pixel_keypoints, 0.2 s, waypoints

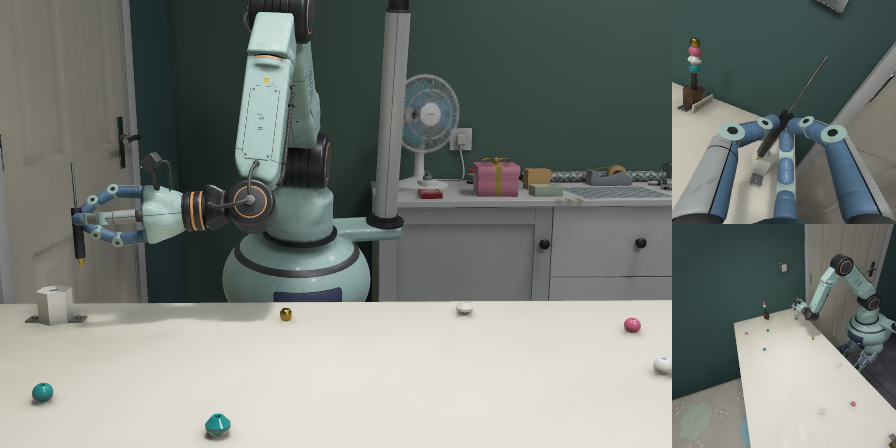R -377 -9 1035, -100 7 -4, -4 -7 100, 8, tips 0 -14 147, 8 8 145, -8 8 145. Base. Camera 349, -1 -98 -19

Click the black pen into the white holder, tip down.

R299503501218506510224502502t500507497i497495497m503494498 B500500500
